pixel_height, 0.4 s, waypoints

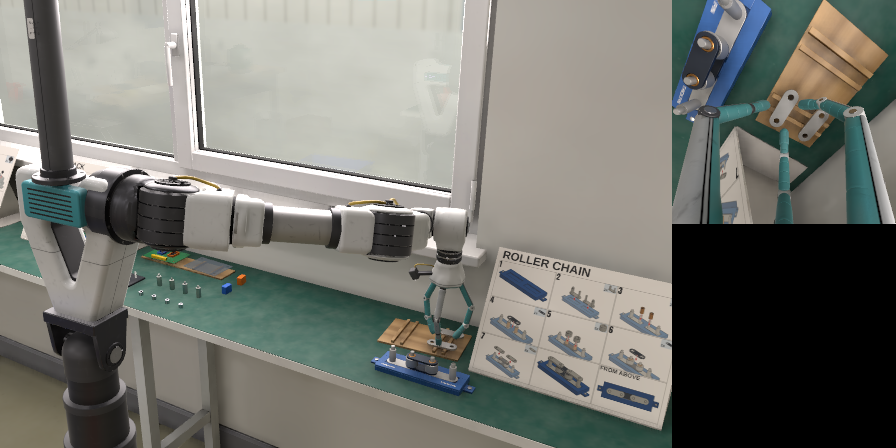R 270 849 1486, -1 100 1, 42 -1 91, 50, tips 0 -31 199, 27 16 200, -27 16 199. Base. Camera 893, 0 35 94, 100 -1 0

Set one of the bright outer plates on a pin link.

R442342020499500499501t500500500i500500500m500500500 B500500500
